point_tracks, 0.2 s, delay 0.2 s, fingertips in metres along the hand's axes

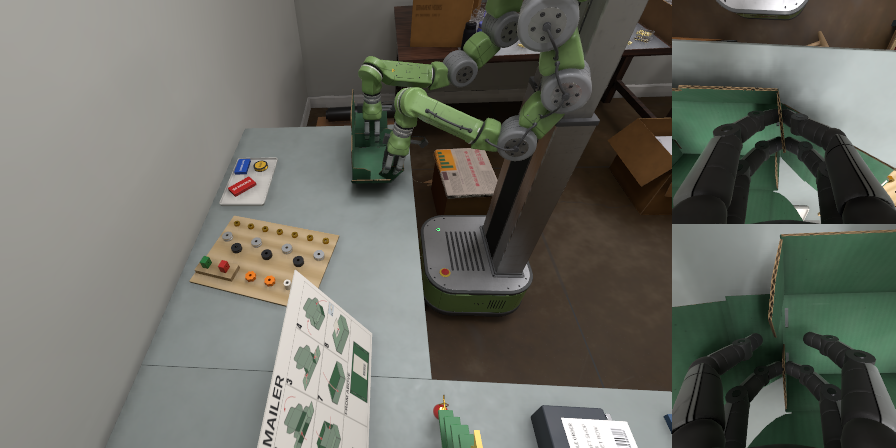R 137 -335 1389, 7 67 74, -6 74 -67, 45, tips 18 -31 147, 18 30 147, -18 7 145, -18 -7 145. L 182 -182 1228, -13 66 74, -6 74 -67, 0, tips 18 2 146, 18 -10 146, -18 -6 145, -18 6 145. Base. Camera 852, -8 -68 -73
0: (371.1, 106.6, 1.300)
1: (370.9, 130.4, 1.411)
2: (370.9, 140.2, 1.367)
3 thumb: (0.018, -0.031, 0.147)
4 index: (0.018, 0.030, 0.147)
5 middle: (-0.018, 0.007, 0.145)
6 ring: (-0.018, -0.007, 0.145)
10: (398.2, 139.5, 1.139)
11: (389.1, 171.0, 1.221)
12: (388.8, 167.2, 1.235)
13 thumb: (0.018, 0.002, 0.146)
14 index: (0.018, -0.010, 0.146)
15 middle: (-0.018, -0.006, 0.145)
16 ring: (-0.018, 0.006, 0.145)
base: (0.000, 0.000, 0.000)

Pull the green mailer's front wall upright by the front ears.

0: (371.3, 108.0, 1.305)
1: (371.5, 131.6, 1.414)
2: (371.5, 141.4, 1.371)
5 middle: (-0.018, -0.004, 0.141)
6 ring: (-0.018, 0.004, 0.140)
10: (382.0, 139.2, 1.152)
11: (383.7, 171.6, 1.229)
12: (384.0, 168.0, 1.243)
13 thumb: (0.018, -0.029, 0.122)
14 index: (0.018, 0.034, 0.112)
15 middle: (-0.018, 0.036, 0.111)
16 ring: (-0.018, -0.036, 0.111)
